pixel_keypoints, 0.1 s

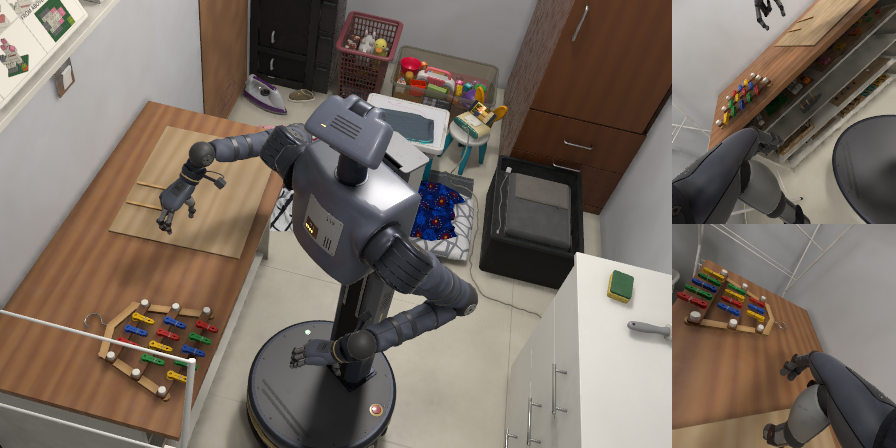R -460 -6 1933, -12 67 74, -68 49 -55, 70, tips 15 4 124, 24 89 125, 7 90 125, -10 40 66, -21 39 60. L -50 380 1787, -11 66 75, 93 33 -15, 96, tips 15 12 123, 21 -106 124, 4 -106 125, -13 -107 122, -28 -104 102. Base. Camera 1622, 11 -66 -74

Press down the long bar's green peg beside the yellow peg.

R341453500357482502330507500t500499500i500500500m500500500r500500500l500500500 L485672500 B500500500
